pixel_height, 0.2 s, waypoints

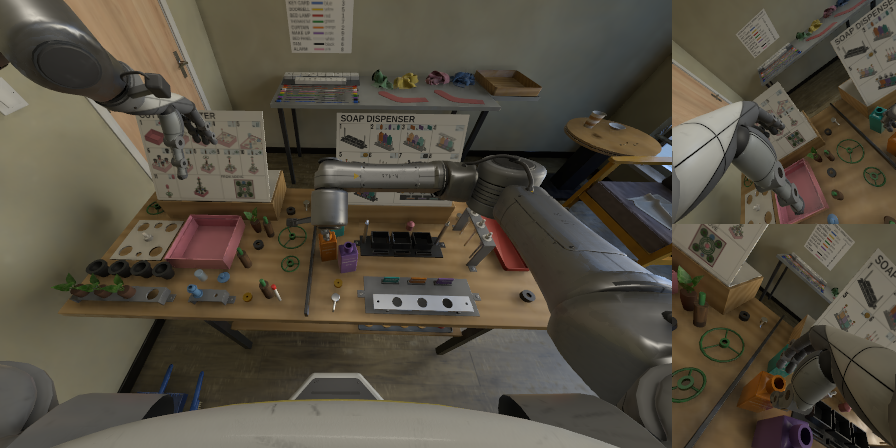R -29 542 426, 0 100 0, -1 0 100, 37, tips 14 24 134, 26 76 136, 7 78 135, -11 43 72. L -284 263 405, 0 100 0, 0 0 -100, 104, tips 9 10 133, 25 -112 135, 6 -113 135, -11 -113 131. Base. Head 0 50. Camera 688, 0 77 64, 100 0 0

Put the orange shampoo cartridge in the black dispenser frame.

R326233127499501500486t501506500i500489499m500492500r500500500 L197153425500500500500 B500501500 E500500
